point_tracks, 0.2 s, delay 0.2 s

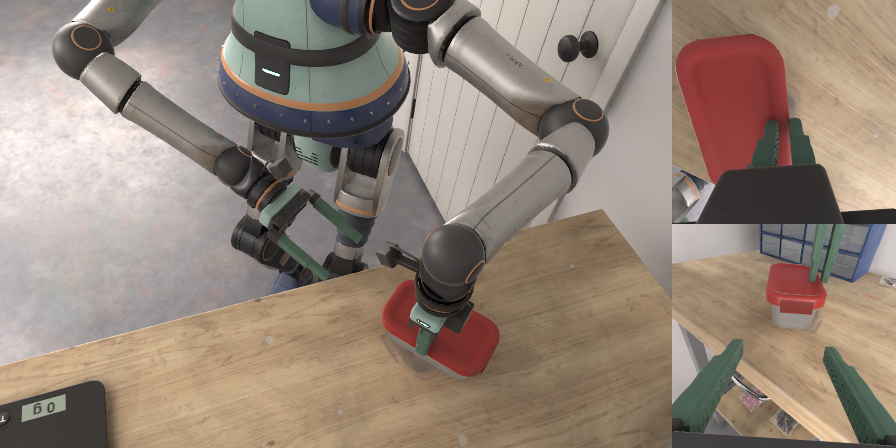R 5 49 894, 76 64 -8, -59 64 -49, 80. L 130 170 785, 0 60 80, -56 66 -49, 11. Camera 807, 0 -60 -80
0: (282.8, 206.4, 0.903)
1: (355.6, 233.1, 0.918)
2: (319.7, 274.0, 0.869)
10: (437.4, 300.7, 0.688)
11: (419.8, 349.1, 0.777)
12: (430.1, 332.6, 0.792)

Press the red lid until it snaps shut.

10: (436.8, 301.7, 0.691)
11: (416.8, 353.9, 0.777)
12: (432.1, 329.4, 0.799)
